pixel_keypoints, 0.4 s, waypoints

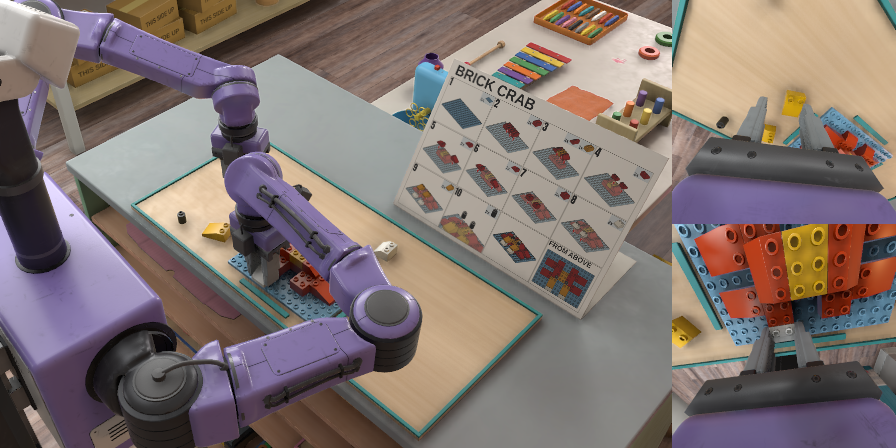R -127 81 1328, 0 73 69, 73 47 -50, 30. L -172 -76 1445, 1 73 69, 96 20 -22, 46. Base. Camera 1004, 0 -73 -68

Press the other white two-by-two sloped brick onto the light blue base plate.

R422493500414555503439582497 L403363500
